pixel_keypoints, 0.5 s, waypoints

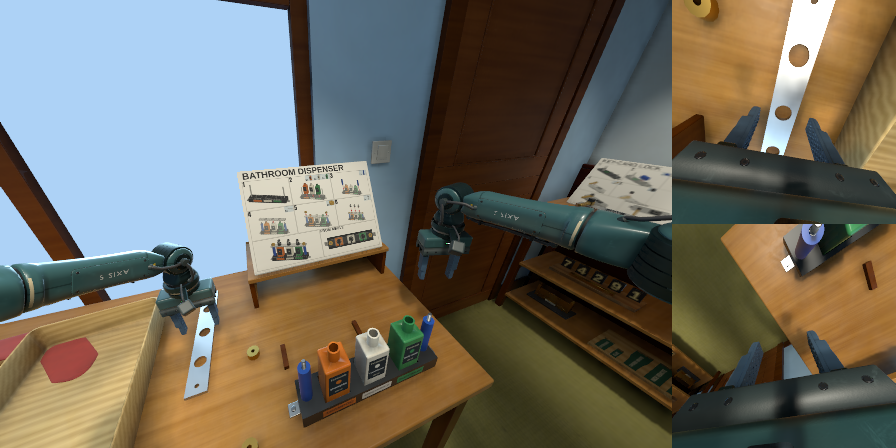R 260 129 586, 1 89 46, -100 3 -4, 63. L -354 260 584, 2 89 46, -93 19 -33, 65. Base. Camera 546, 0 -89 -46

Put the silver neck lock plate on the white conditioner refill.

R607512498 L352604519349662519384646518 B500500500
